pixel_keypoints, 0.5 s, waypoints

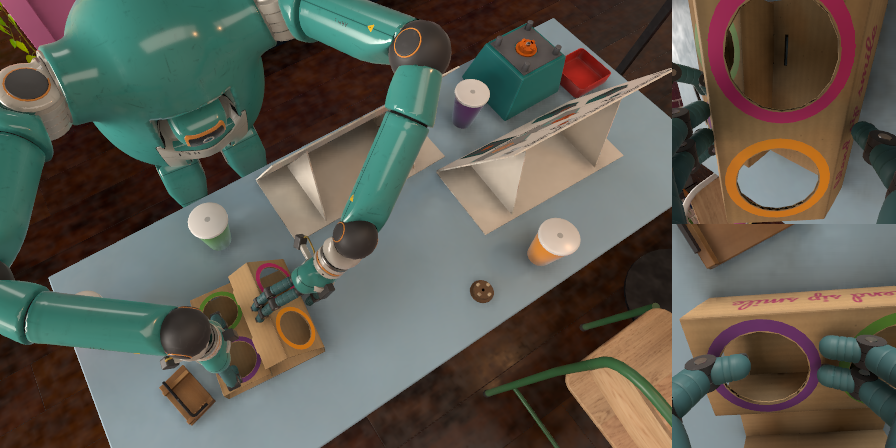R -204 249 873, 5 40 92, -43 -82 38, 46, tips 0 -32 130, 12 31 130, -12 31 131. L -95 157 884, -54 58 61, 72 -5 69, 107, tips 0 62 146, 12 -63 146, -12 -62 146. Base. Camera 1706, -1 -43 -90

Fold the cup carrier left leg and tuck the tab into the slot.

R375680512400721509387669512t500500500i500508505m500501500 L478579511479610511430632539t500500500i500504501m500502501 B500500500
